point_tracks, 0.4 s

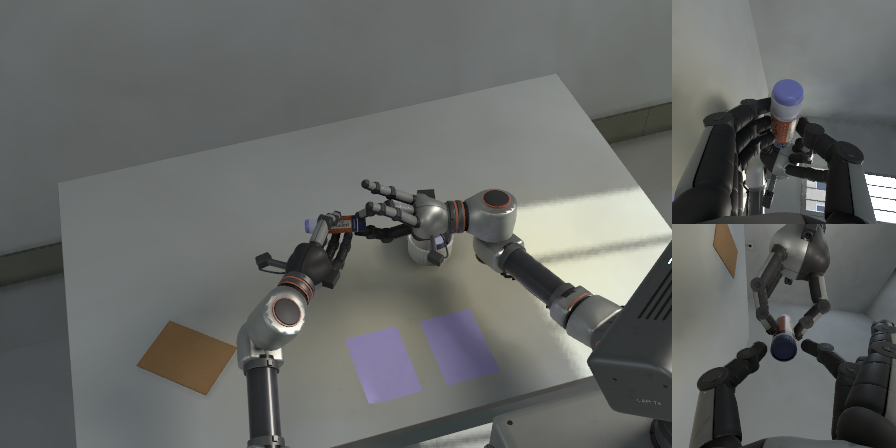R 51 -2 1508, -100 6 -4, 0 -49 -87, 39, tips 0 -29 145, 23 96 135, 0 28 146, -23 93 137. L -2 7 1500, 39 -63 67, -1 -73 -68, 24, tips 0 21 145, 23 -18 146, 0 -20 146, -23 -17 146. Camera 2005, -5 -67 -74
0: (430.6, 217.5, 1.513)
1: (363.2, 229.7, 1.534)
2: (364.4, 213.4, 1.482)
3: (0.000, -0.029, 0.145)
4: (0.023, 0.096, 0.135)
5: (0.000, 0.028, 0.146)
6: (-0.023, 0.093, 0.137)
10: (305.4, 272.2, 1.420)
11: (333.6, 217.8, 1.485)
12: (333.9, 235.7, 1.515)
13: (0.000, 0.021, 0.145)
14: (0.023, -0.018, 0.146)
15: (0.000, -0.020, 0.146)
16: (-0.023, -0.017, 0.146)

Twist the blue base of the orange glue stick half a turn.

0: (432.4, 217.2, 1.513)
1: (364.9, 230.4, 1.537)
2: (366.2, 212.2, 1.479)
3: (0.000, -0.035, 0.145)
4: (0.023, 0.103, 0.128)
5: (0.000, 0.034, 0.146)
6: (-0.023, 0.099, 0.133)
10: (302.7, 272.6, 1.420)
11: (331.0, 221.2, 1.490)
12: (331.3, 233.1, 1.510)
13: (0.000, -0.009, 0.130)
14: (0.023, -0.001, 0.139)
15: (0.000, 0.001, 0.137)
16: (-0.023, -0.003, 0.140)
